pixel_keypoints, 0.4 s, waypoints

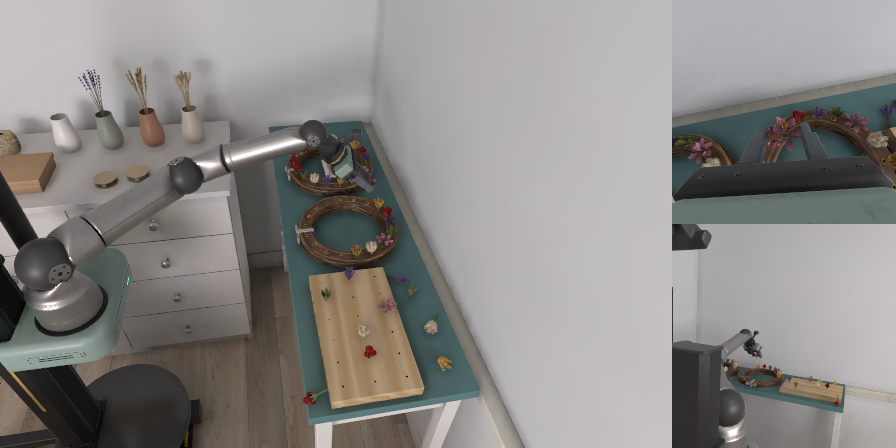R 93 -122 1320, 69 52 51, 5 67 -74, 46. Base. Camera 928, 2 -74 -67

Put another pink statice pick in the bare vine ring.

R504398531530424527532441533 B500500500
